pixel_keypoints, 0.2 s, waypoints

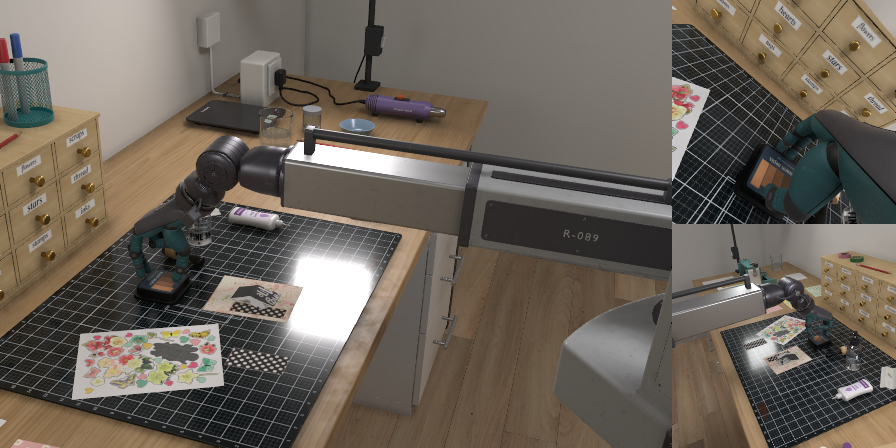R -283 76 1291, -3 89 46, -96 -16 24, 43, tips 15 20 122, 24 78 123, 6 77 123, -8 31 76, -18 31 68. Camera 722, 4 -89 -46

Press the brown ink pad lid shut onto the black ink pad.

R318437487346547485301534489t500489500i500508500m500508500r500501501l500501502
